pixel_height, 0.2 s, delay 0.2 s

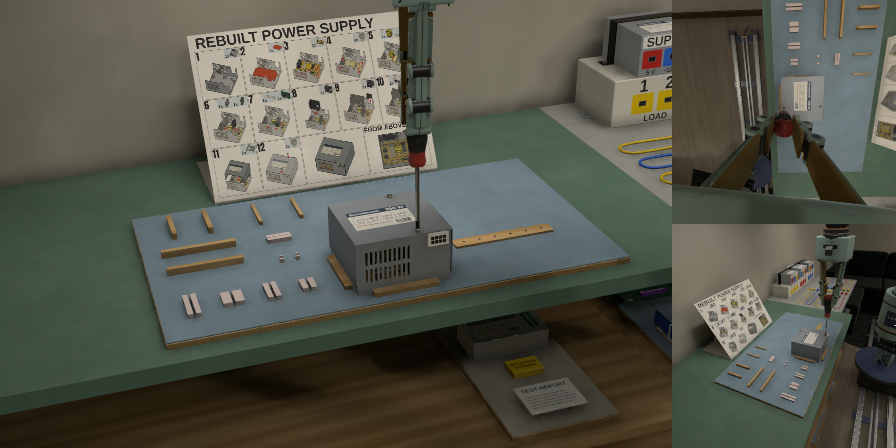R 92 532 1355, 0 100 -1, -12 1 99, 30. Base. Camera 816, -2 46 89, 100 3 0

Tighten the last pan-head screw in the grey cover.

R415112282500576501491 B500500500
